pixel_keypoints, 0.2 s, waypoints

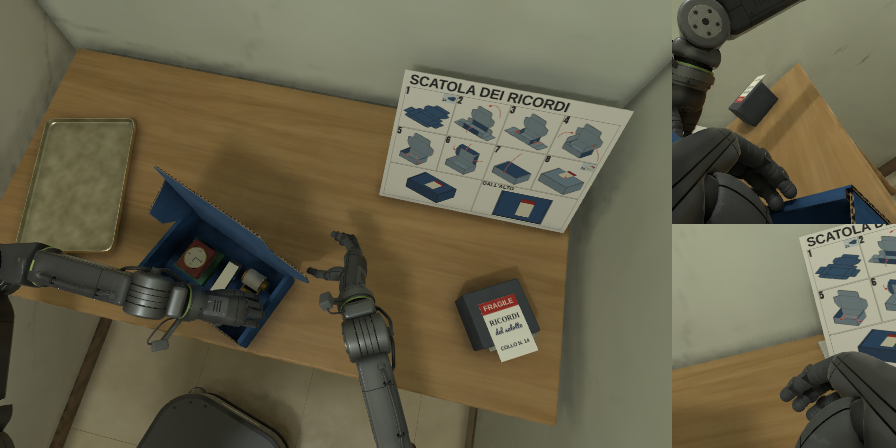R -22 56 878, -67 -24 70, 56 -78 27, 71, tips 13 -2 105, 18 81 105, 4 81 105, -11 81 102, -23 80 90. L -176 189 894, 23 34 91, -97 0 24, 27, tips 13 -20 104, 17 -59 105, 3 -59 105, -10 -59 102, -23 -61 92. Base. Camera 1769, -1 -33 -94

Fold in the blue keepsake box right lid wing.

R533572500t500501500i500500500m500500500r500500500l500501500 L382628504398642503420645504t500500500i500500500m501500501l500500500 B500500500
